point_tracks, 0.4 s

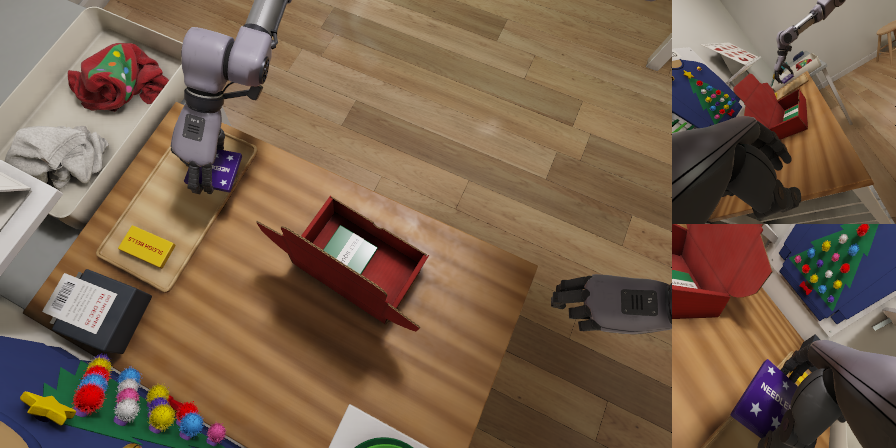R -239 -108 885, -12 34 93, -23 91 -36, 77, tips 14 -2 124, 24 90 125, 5 90 125, -12 43 56, -28 40 51. L 382 122 727, -11 31 94, 98 20 4, 31, tips 15 -23 125, 23 -70 125, 5 -70 125, -11 -40 66, -27 -38 59. Base. Camera 890, -3 -34 -94
0: (201.5, 134.7, 0.773)
1: (219.0, 145.5, 0.902)
2: (202.7, 189.1, 0.868)
3: (0.014, -0.002, 0.124)
4: (0.024, 0.090, 0.125)
5: (0.005, 0.090, 0.125)
6: (-0.012, 0.043, 0.056)
7: (-0.028, 0.040, 0.051)
10: (630.2, 286.1, 0.613)
11: (591.7, 303.1, 0.728)
12: (560.6, 296.8, 0.725)
13: (0.015, -0.023, 0.125)
14: (0.023, -0.070, 0.125)
15: (0.005, -0.070, 0.125)
16: (-0.011, -0.040, 0.066)
17: (-0.027, -0.038, 0.059)
base: (0.000, 0.000, 0.000)

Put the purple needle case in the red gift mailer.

0: (259.4, 127.1, 0.759)
1: (261.9, 144.3, 0.885)
2: (263.2, 182.5, 0.855)
3: (0.015, 0.013, 0.125)
4: (0.024, 0.083, 0.126)
5: (0.005, 0.082, 0.125)
6: (-0.012, 0.042, 0.056)
7: (-0.027, 0.039, 0.051)
10: (630.2, 286.3, 0.613)
11: (591.8, 303.5, 0.727)
12: (560.6, 297.1, 0.725)
14: (0.022, -0.070, 0.125)
15: (0.005, -0.069, 0.125)
16: (-0.011, -0.040, 0.067)
17: (-0.027, -0.038, 0.060)
